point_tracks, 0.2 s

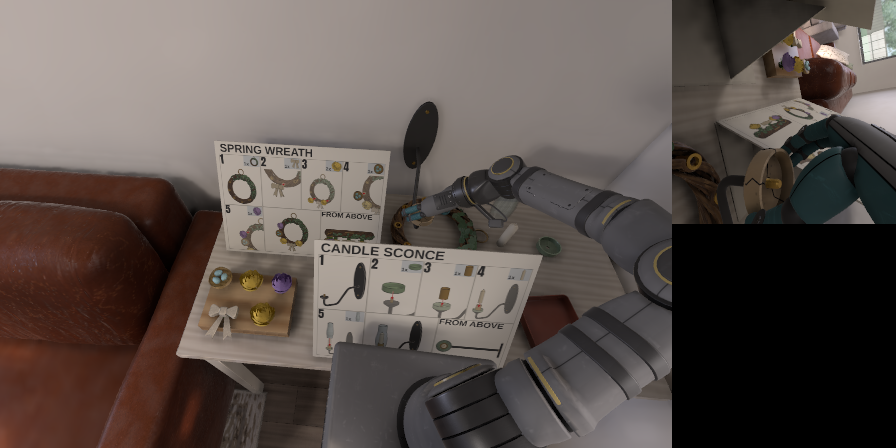R 205 -23 765, -10 17 98, -97 19 -13, 57, tips 12 4 104, 18 73 105, 3 74 105. Base. Camera 777, 0 -58 -82
0: (442.5, 201.6, 0.647)
1: (435.9, 210.4, 0.770)
2: (405.8, 216.3, 0.760)
3: (0.012, 0.004, 0.104)
4: (0.018, 0.073, 0.105)
5: (0.003, 0.074, 0.105)
base: (0.000, 0.000, 0.000)

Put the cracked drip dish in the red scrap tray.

0: (442.5, 201.6, 0.647)
1: (433.0, 211.0, 0.769)
2: (408.7, 215.7, 0.761)
3: (0.013, 0.004, 0.104)
4: (0.018, 0.072, 0.105)
5: (0.003, 0.069, 0.105)
